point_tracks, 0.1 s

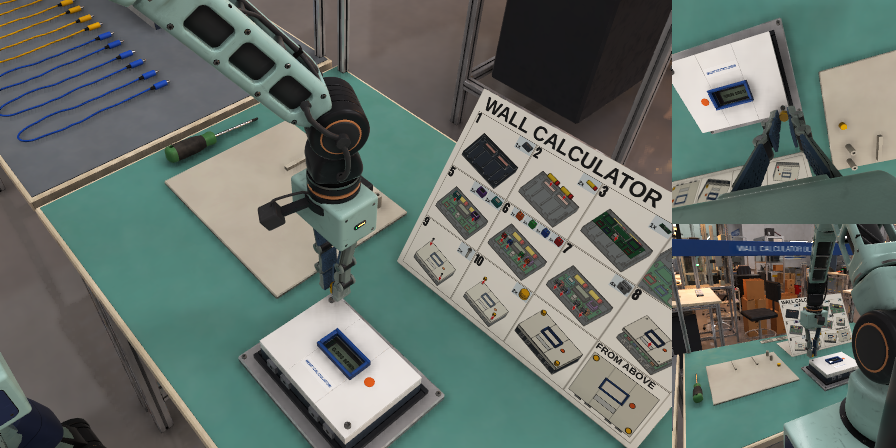R -2 79 883, 1 69 73, -64 -55 53, 15. Base. Camera 790, 0 -68 -73
0: (333.2, 220.5, 0.796)
1: (342.0, 287.7, 0.874)
2: (325.8, 272.6, 0.892)
base: (0.000, 0.000, 0.000)

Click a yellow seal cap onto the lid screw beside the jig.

0: (330.8, 226.1, 0.799)
1: (338.0, 290.8, 0.879)
2: (325.4, 279.0, 0.893)
